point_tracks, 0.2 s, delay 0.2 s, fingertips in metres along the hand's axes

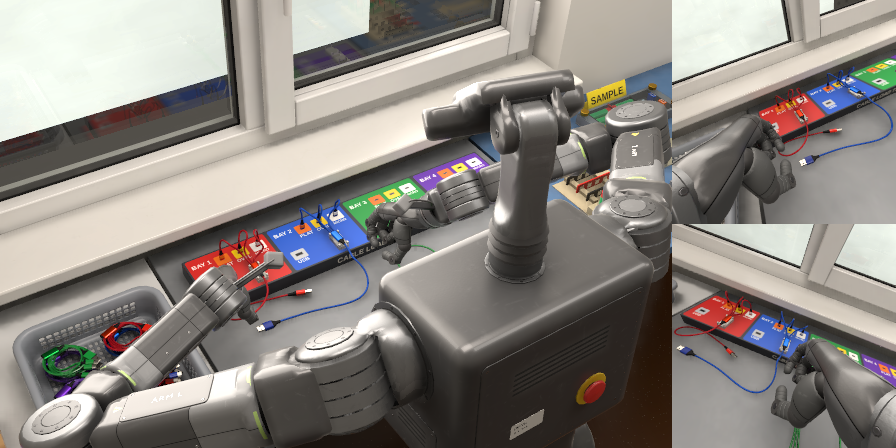R 78 54 1558, -31 82 49, -50 -58 64, 10, tips 18 29 107, 18 65 108, 6 43 74, -10 40 66, -21 39 59. L -148 141 1460, 31 55 77, 47 62 -63, 5, tips 17 -32 106, 18 -62 108, 7 -43 74, -10 -40 66, -21 -39 60. Base. Camera 1160, 0 -75 -67
0: (402.4, 197.5, 1.500)
1: (383.2, 258.3, 1.548)
2: (374.3, 248.4, 1.567)
3 thumb: (0.018, 0.029, 0.107)
4 index: (0.018, 0.065, 0.108)
5 middle: (0.006, 0.043, 0.074)
6 ring: (-0.010, 0.040, 0.066)
7 little: (-0.021, 0.039, 0.059)
10: (216.0, 270.8, 1.367)
11: (249.3, 312.3, 1.452)
12: (243.1, 302.0, 1.468)
13 thumb: (0.017, -0.032, 0.106)
14 index: (0.018, -0.062, 0.108)
15 middle: (0.007, -0.043, 0.074)
16 ring: (-0.010, -0.040, 0.066)
17 little: (-0.021, -0.039, 0.060)
base: (0.000, 0.000, 0.000)

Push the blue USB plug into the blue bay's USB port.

0: (349.1, 225.2, 1.468)
1: (325.7, 286.4, 1.511)
2: (317.2, 275.0, 1.531)
3 thumb: (0.018, 0.028, 0.107)
4 index: (0.018, 0.066, 0.108)
10: (196.4, 287.0, 1.395)
11: (240.0, 315.8, 1.483)
12: (236.8, 303.3, 1.497)
15 middle: (0.006, -0.044, 0.074)
